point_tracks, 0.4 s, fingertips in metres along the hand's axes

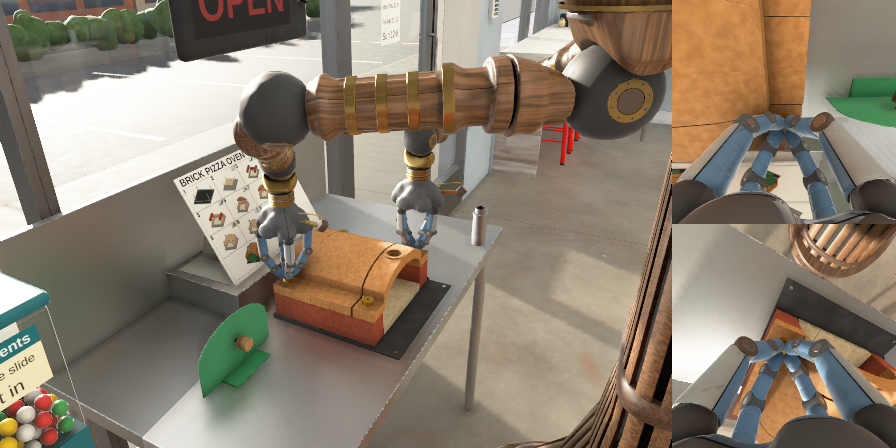R 210 48 1397, 3 91 42, -77 29 -57, 9, tips 0 -14 180, 12 2 179, -1 14 180, -12 -1 179. L -118 112 1292, 4 90 44, 25 42 -87, 7, tips 0 13 178, 12 0 179, -1 -13 179, -15 -1 180. Base. Camera 787, -4 -90 -43
0: (416.2, 199.1, 1.346)
1: (418.0, 239.3, 1.405)
2: (410.7, 242.6, 1.389)
3 thumb: (0.000, -0.014, 0.180)
4 index: (0.012, 0.002, 0.179)
5 middle: (-0.001, 0.014, 0.180)
6 ring: (-0.012, -0.001, 0.179)
10: (282.9, 224.8, 1.239)
11: (287.8, 271.4, 1.280)
12: (285.9, 266.1, 1.303)
13 thumb: (0.000, 0.013, 0.178)
14 index: (0.012, 0.000, 0.179)
15 middle: (-0.001, -0.013, 0.179)
16 ring: (-0.015, -0.001, 0.180)
base: (0.000, 0.000, 0.000)

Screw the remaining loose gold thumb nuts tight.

0: (416.1, 199.9, 1.348)
1: (417.6, 240.3, 1.406)
2: (411.1, 243.2, 1.392)
3 thumb: (0.000, -0.013, 0.179)
4 index: (0.013, 0.000, 0.179)
5 middle: (0.000, 0.011, 0.179)
6 ring: (-0.013, -0.001, 0.179)
10: (283.8, 228.8, 1.243)
11: (285.0, 274.7, 1.286)
12: (290.1, 270.2, 1.305)
13 thumb: (0.000, 0.013, 0.179)
14 index: (0.011, -0.001, 0.178)
15 middle: (0.000, -0.010, 0.178)
16 ring: (-0.010, 0.000, 0.177)
